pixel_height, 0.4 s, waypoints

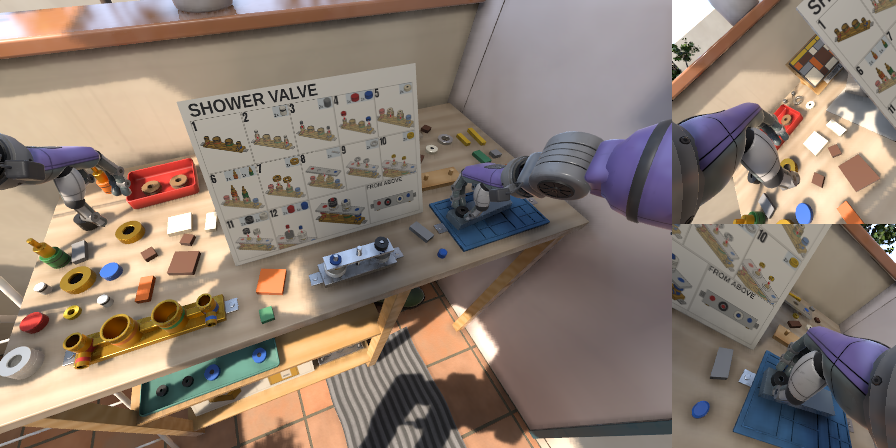R 268 440 389, 1 100 0, -23 0 97, 22, tips 15 28 124, 24 65 125, 6 65 125, -10 40 66. L -378 346 317, 0 100 0, 1 0 -100, 52, tips 15 -13 124, 23 -80 125, 6 -80 126, -10 -40 66. Base. Head 0 52. Camera 488, 0 78 62, 100 0 0

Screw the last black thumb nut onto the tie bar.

R463207049500500500484t500509498i500496499m500497499r500500498 L109202143500500500501t500500500m500501500r500500500 B500500500
